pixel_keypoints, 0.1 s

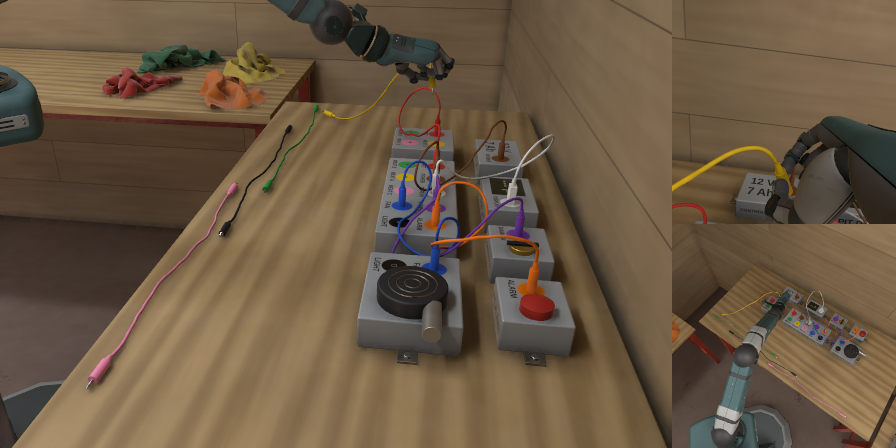R 186 -274 1173, 45 46 77, 87 -4 -49, 1, tips 18 35 106, 19 58 108, 7 45 63. Base. Camera 481, 0 -89 -46

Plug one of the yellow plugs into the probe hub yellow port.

R583245504604294507610295508t501508496i501492496m500499501 B500500500
